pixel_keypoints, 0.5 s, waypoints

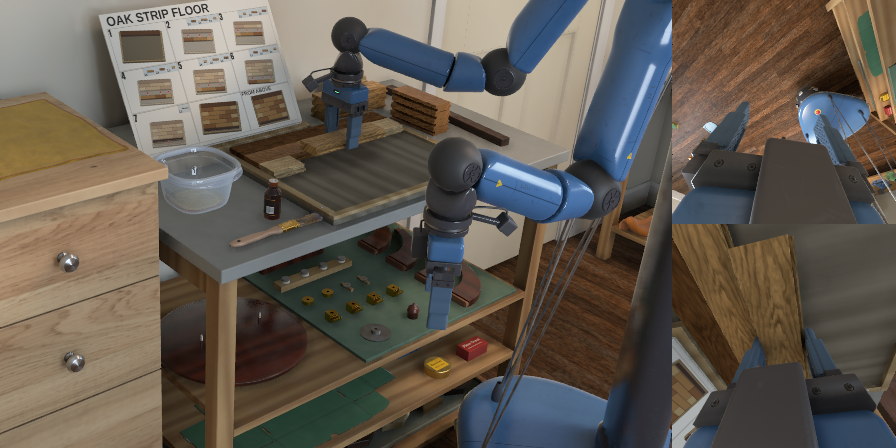R 12 -185 2057, -7 89 46, 66 38 -64, 56. L 149 116 1430, -7 89 45, 7 -45 89, 94. Base. Camera 1626, 7 -89 -45

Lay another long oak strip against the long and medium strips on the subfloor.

R508302496494374494514390497 L608508500 B500500500
